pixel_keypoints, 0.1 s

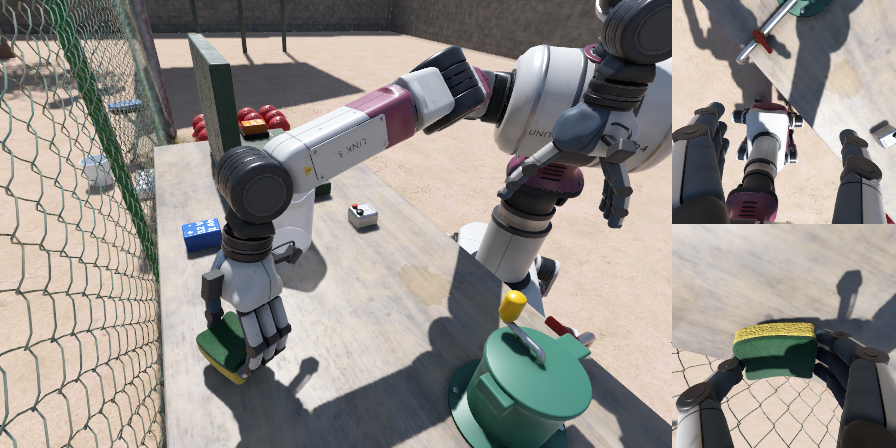R -138 163 460, -20 90 40, 80 38 -46, 76, tips 0 -52 145, 23 41 147, 0 42 147, -23 42 147. L 347 -38 512, -4 81 59, -94 -23 25, 126, tips 0 76 145, 23 -74 147, 0 -74 147, -23 -74 147. Camera 466, 4 -81 -59

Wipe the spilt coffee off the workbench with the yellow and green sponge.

R405587524380666513416715526t500504500i500498500m500497500r500498500 L758350500670448500773478500
